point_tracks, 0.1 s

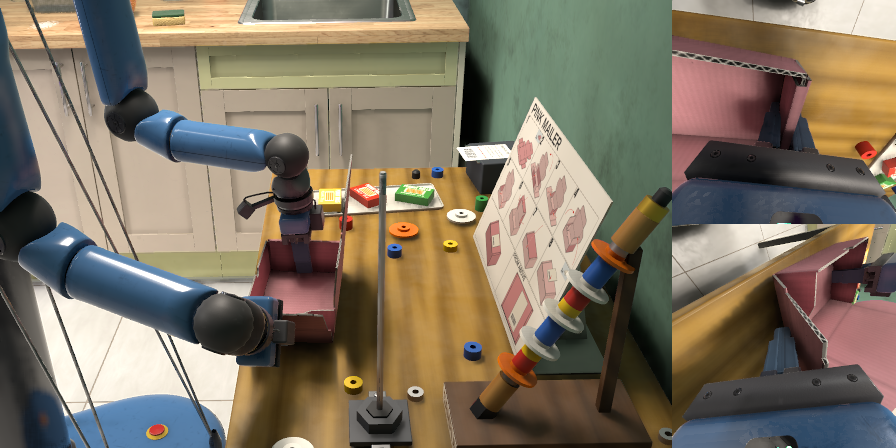R -81 173 1174, 27 22 94, 4 -98 22, 0. L -57 71 1416, 11 84 54, 7 -54 84, 15. Base. Camera 753, -2 -88 -48
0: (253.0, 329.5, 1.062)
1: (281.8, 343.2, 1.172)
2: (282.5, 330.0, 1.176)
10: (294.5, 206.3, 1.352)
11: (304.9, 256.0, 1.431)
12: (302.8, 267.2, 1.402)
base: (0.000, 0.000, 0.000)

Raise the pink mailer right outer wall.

0: (255.3, 308.2, 1.074)
1: (282.8, 333.7, 1.179)
2: (283.8, 320.9, 1.186)
10: (294.7, 209.5, 1.347)
11: (304.6, 259.3, 1.425)
12: (303.3, 267.3, 1.406)
